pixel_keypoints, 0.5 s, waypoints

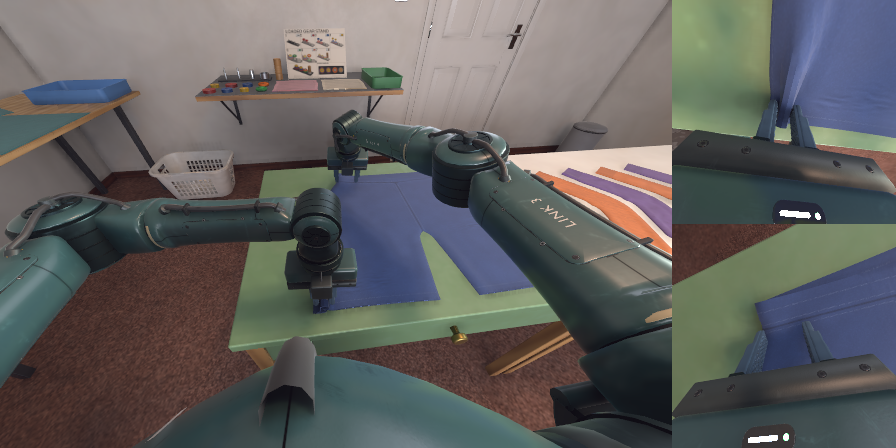R 34 -148 717, 2 37 93, 100 1 -3, 50. L -23 143 434, 0 72 69, 100 -4 4, 19. Base. Head -9 43. Camera 553, 0 -73 -68

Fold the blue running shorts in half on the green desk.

R511393500 L484554506493609503479611504 B500500500
